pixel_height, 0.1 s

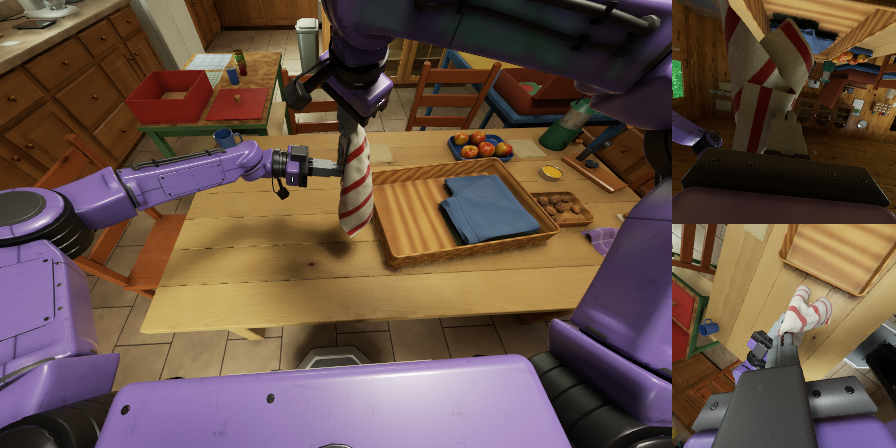R 22 234 375, -3 91 42, 69 33 -65, 3. L 3 382 427, 98 18 6, -6 0 100, 2. Base. Camera 684, 0 82 57, 100 0 0

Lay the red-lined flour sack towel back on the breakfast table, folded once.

R348127446500495497497 L330166311499500504499 B500500500
